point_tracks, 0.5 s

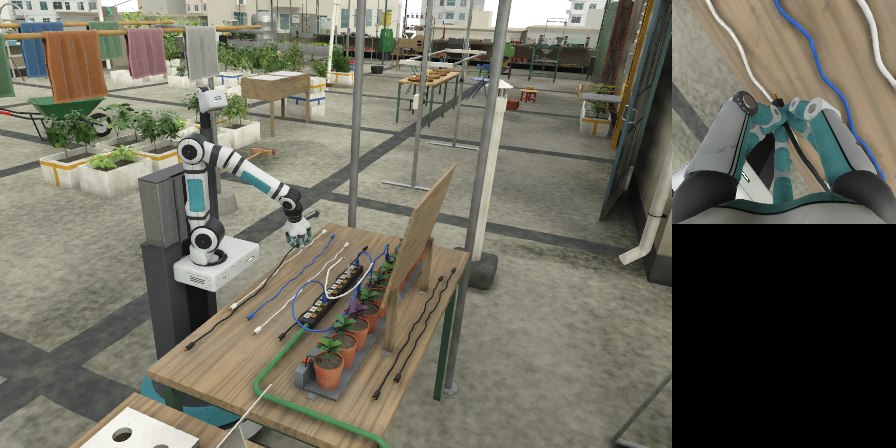R -147 85 2086, 12 72 68, -38 67 -64, 5, tips 0 -8 138, 8 -3 144, 8 6 142, -10 9 143, -12 -5 141. Base. Camera 983, 3 -92 -40
0: (295.3, 222.5, 2.005)
1: (301.4, 241.1, 2.094)
2: (298.9, 245.2, 2.079)
3: (0.000, -0.008, 0.138)
4: (0.008, -0.003, 0.144)
5: (0.008, 0.006, 0.142)
6: (-0.010, 0.009, 0.143)
7: (-0.012, -0.005, 0.141)
base: (0.000, 0.000, 0.000)

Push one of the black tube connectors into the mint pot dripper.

0: (300.6, 205.6, 1.969)
1: (306.6, 225.3, 2.061)
2: (304.0, 233.0, 2.023)
3: (0.000, 0.012, 0.121)
4: (-0.032, 0.011, 0.096)
5: (-0.016, -0.022, 0.102)
6: (0.017, -0.024, 0.099)
7: (0.023, 0.008, 0.105)
